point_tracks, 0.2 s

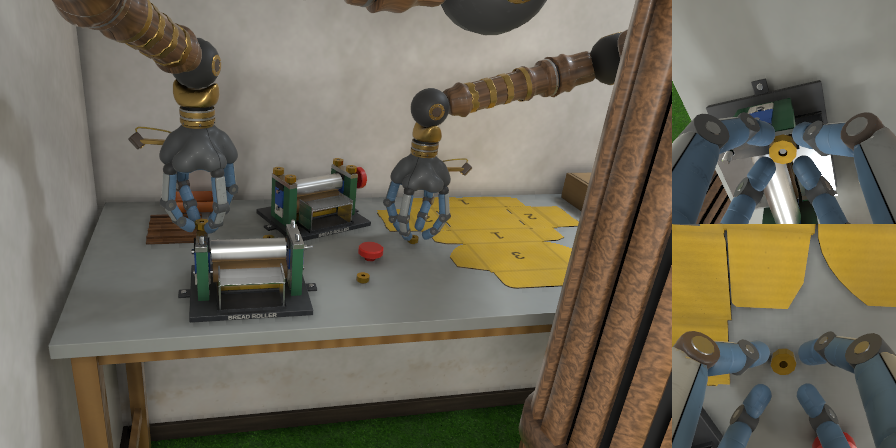R 181 10 1346, -7 91 41, -51 32 -80, 45, tips 0 -32 179, 32 0 179, 0 32 179, -32 0 178. L -248 -9 1071, -6 91 42, -69 -34 64, 31, tips 0 25 178, 25 0 178, -1 -26 178, -26 1 179. Base. Camera 594, 6 -91 -41
0: (419.3, 178.6, 1.297)
1: (418.3, 222.9, 1.372)
2: (407.0, 231.9, 1.321)
3: (0.000, -0.032, 0.179)
4: (0.032, 0.000, 0.179)
5: (0.000, 0.032, 0.179)
6: (-0.032, 0.000, 0.178)
10: (198.2, 156.3, 1.021)
11: (193.5, 213.8, 1.088)
12: (208.4, 223.1, 1.055)
13: (0.000, 0.025, 0.178)
14: (0.025, 0.000, 0.178)
15: (-0.001, -0.026, 0.178)
16: (-0.026, 0.001, 0.179)
base: (0.000, 0.000, 0.000)

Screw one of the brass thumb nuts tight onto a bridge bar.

0: (419.4, 178.5, 1.297)
1: (418.5, 222.7, 1.372)
2: (407.0, 231.8, 1.320)
4: (0.033, 0.000, 0.179)
6: (-0.032, 0.001, 0.179)
10: (198.0, 156.4, 1.021)
11: (188.5, 215.3, 1.080)
12: (213.0, 221.5, 1.062)
13: (0.000, 0.026, 0.179)
14: (0.028, 0.000, 0.178)
15: (-0.001, -0.027, 0.179)
16: (-0.027, 0.001, 0.179)
